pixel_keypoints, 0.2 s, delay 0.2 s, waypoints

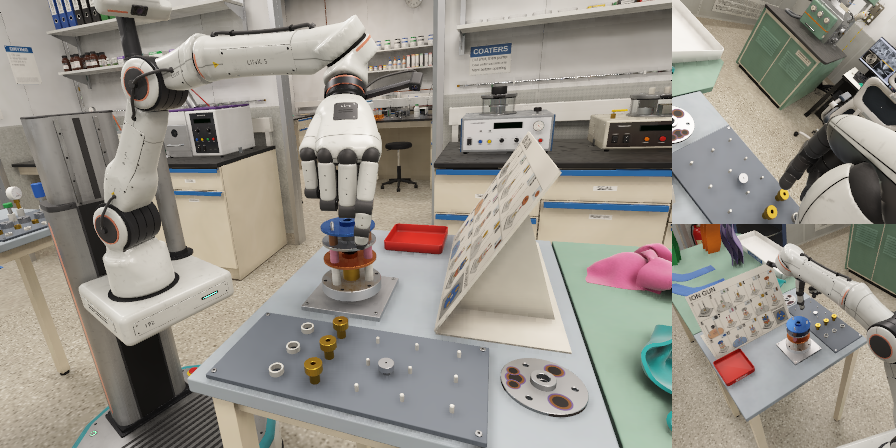R 38 4 571, 5 95 31, -8 31 -95, 48, tips 22 13 177, 22 104 178, 9 62 106, -14 57 94, -30 55 84. Base. Camera 373, -7 -94 -33

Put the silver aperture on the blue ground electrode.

R531431453533545441536565471t499518500i500493500m500500499r500500499l500500500 B501500500
